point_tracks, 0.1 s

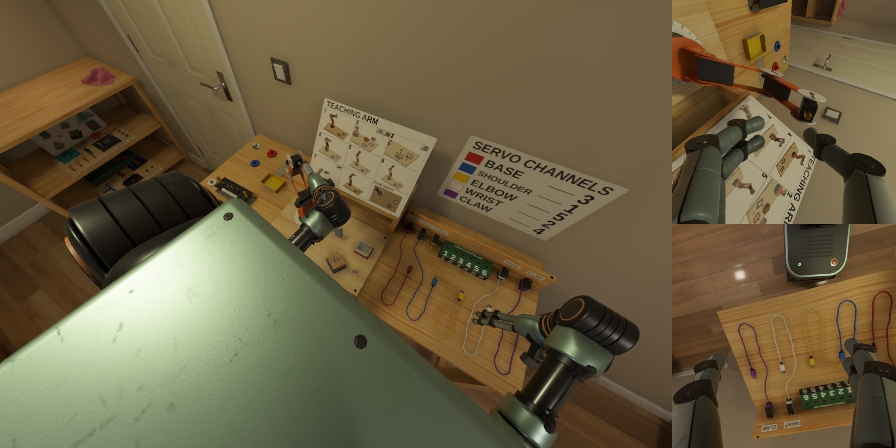R 432 288 594, 0 52 86, -75 -57 34, 126, tips 0 -75 146, 12 74 147, -12 74 147. L -83 -158 756, -32 -52 79, -40 -68 -61, 42, tips 0 30 145, 12 -29 147, -12 -29 146. Base. Camera 879, 0 -51 -86
0: (542.1, 331.4, 0.491)
1: (536.4, 359.4, 0.569)
2: (478.5, 316.7, 0.619)
3: (0.000, -0.075, 0.146)
4: (0.012, 0.074, 0.147)
5: (-0.012, 0.074, 0.147)
10: (319.3, 188.8, 0.661)
11: (304.7, 165.6, 0.737)
12: (313.6, 181.2, 0.775)
13: (0.000, 0.030, 0.145)
14: (0.012, -0.029, 0.147)
15: (-0.012, -0.029, 0.146)
base: (0.000, 0.000, 0.000)

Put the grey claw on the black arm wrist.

0: (542.0, 331.3, 0.491)
1: (536.4, 359.4, 0.569)
2: (478.5, 316.7, 0.619)
10: (323.6, 191.0, 0.665)
11: (308.1, 171.7, 0.749)
12: (319.3, 185.9, 0.783)
14: (0.012, -0.030, 0.146)
